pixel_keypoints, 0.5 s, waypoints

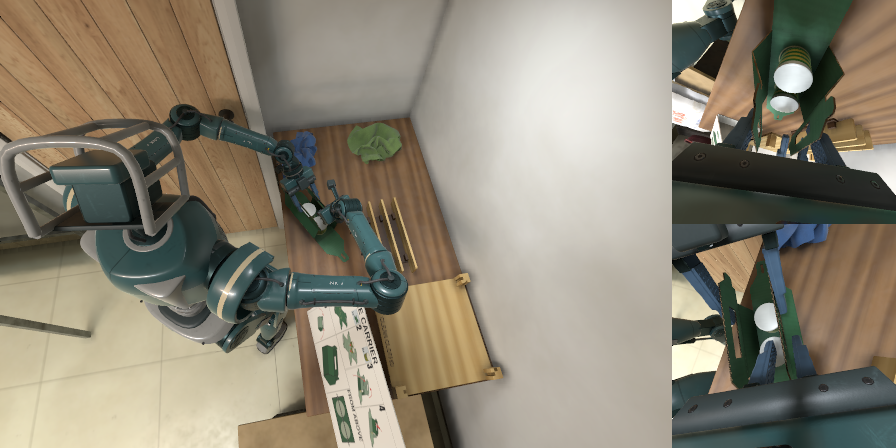R -36 -50 1181, -36 -3 93, 78 -56 29, 23. L -99 -76 1194, 32 76 57, 78 -55 29, 66. Base. Camera 1179, 4 -41 -91

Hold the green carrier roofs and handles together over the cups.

R504475458487492462503477468 L459425502479460499464475504 B500500500
